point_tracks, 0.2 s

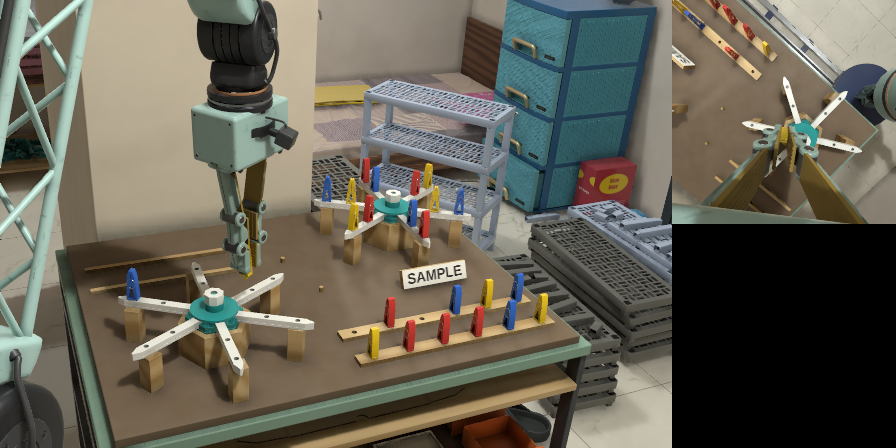R -137 45 1228, -2 89 45, -56 37 -75, 11. Base. Camera 1538, 5 -89 -45
0: (241.9, 180.5, 1.174)
1: (250.8, 249.0, 1.240)
2: (237.6, 257.1, 1.216)
base: (0.000, 0.000, 0.000)

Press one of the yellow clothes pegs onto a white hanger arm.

0: (203.8, 175.9, 1.165)
1: (209.3, 246.7, 1.227)
2: (202.2, 252.4, 1.210)
